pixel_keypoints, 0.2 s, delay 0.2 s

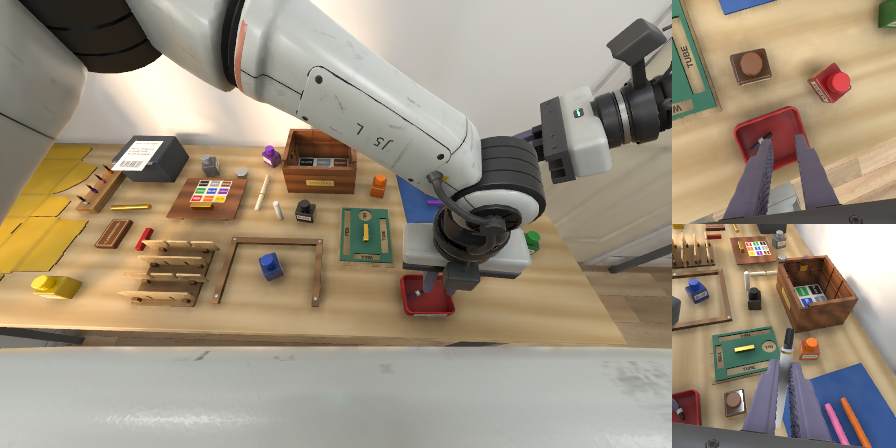R 208 -95 392, -64 15 75, 42 -75 51, 12. L 181 108 394, 21 54 82, 96 4 -27, 26. Base. Head 0 56. Camera 453, 0 -56 -83

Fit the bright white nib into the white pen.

R709374500617424508618412492 L620490289615555351583552351 B500500500 E499500
